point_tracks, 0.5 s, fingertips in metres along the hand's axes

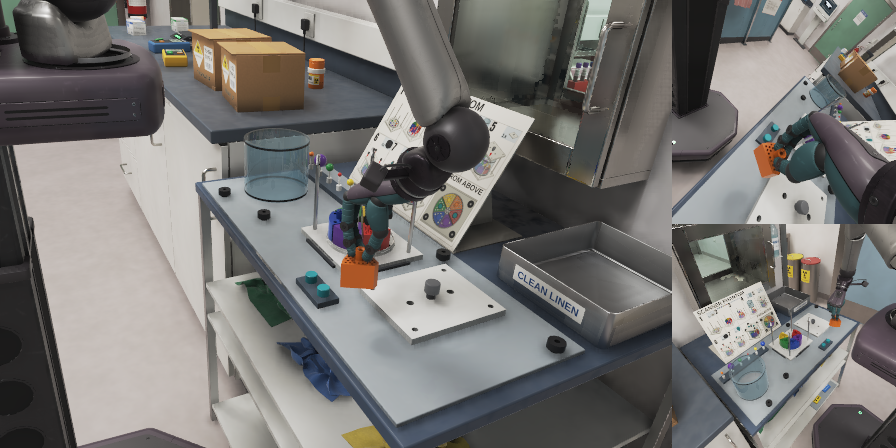R 37 37 819, -10 87 48, -63 -43 65, 7, tips 14 34 124, 24 56 126, 6 56 125, -9 40 58, -21 40 53. Base. Camera 1317, 6 -89 -44
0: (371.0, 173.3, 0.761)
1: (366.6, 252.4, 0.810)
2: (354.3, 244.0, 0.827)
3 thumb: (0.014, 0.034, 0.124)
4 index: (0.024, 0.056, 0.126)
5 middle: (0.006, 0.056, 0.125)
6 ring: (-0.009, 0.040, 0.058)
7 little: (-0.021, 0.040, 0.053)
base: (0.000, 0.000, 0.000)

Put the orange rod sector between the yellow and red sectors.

0: (381.8, 97.2, 0.773)
1: (373.7, 178.7, 0.824)
2: (373.1, 173.0, 0.842)
3 thumb: (0.017, 0.045, 0.121)
4 index: (0.022, 0.049, 0.123)
5 middle: (0.006, 0.051, 0.123)
6 ring: (-0.010, 0.041, 0.057)
7 little: (-0.021, 0.041, 0.051)
